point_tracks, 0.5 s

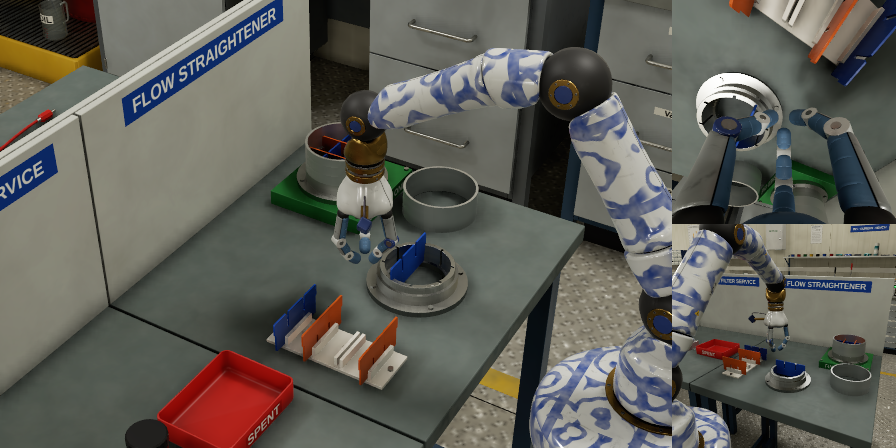R 46 45 1795, 1 82 58, -85 -30 43, 16, tips 0 -16 146, 14 8 146, -14 8 146. Base. Camera 1185, 0 -81 -58
0: (363.9, 188.6, 1.725)
1: (373.4, 254.5, 1.787)
2: (354.1, 247.6, 1.802)
3: (0.000, -0.016, 0.146)
4: (0.014, 0.008, 0.146)
5: (-0.014, 0.008, 0.146)
base: (0.000, 0.000, 0.000)

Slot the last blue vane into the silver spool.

0: (300.5, 216.8, 1.670)
1: (312.2, 283.8, 1.731)
2: (292.7, 276.3, 1.747)
4: (0.013, 0.007, 0.146)
